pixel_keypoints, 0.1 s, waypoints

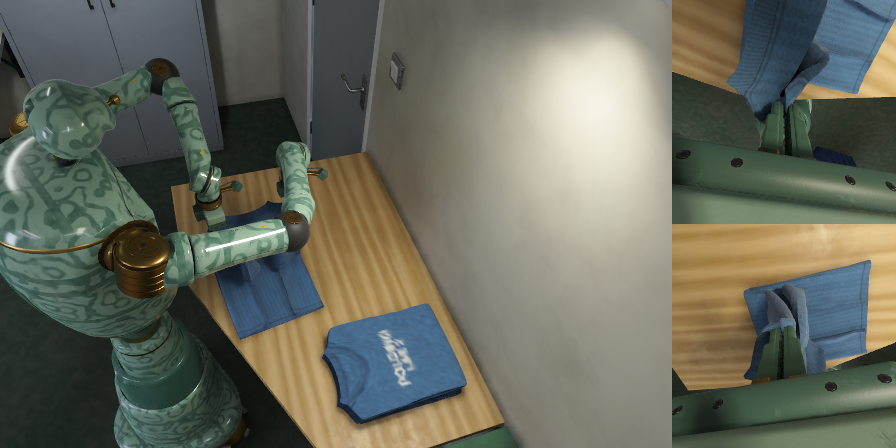R -127 -47 1490, -6 63 77, 41 72 -56, 3. L -342 20 1422, -6 64 77, 43 71 -55, 4. Base. Camera 1381, 5 -64 -77

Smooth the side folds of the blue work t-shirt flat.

R457431502454468503458479500 L374465502380511503378504500 B504513500
